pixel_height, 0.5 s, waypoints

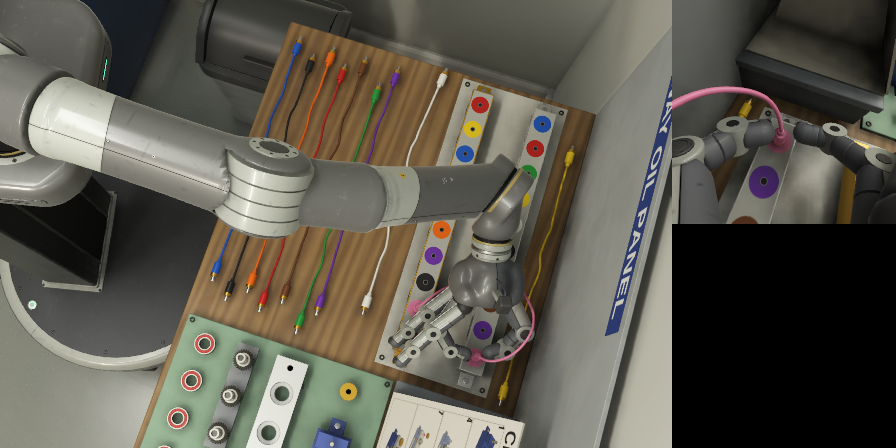R 222 1350 99, -5 56 -83, -100 -7 2, 17, tips 0 -21 158, 30 123 158, 0 19 160, -30 124 158. Base. Camera 1408, 0 97 23, 100 0 0

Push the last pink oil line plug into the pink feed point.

R477350071500500500498t500501500i500501499m500500500r500501500 B500500499
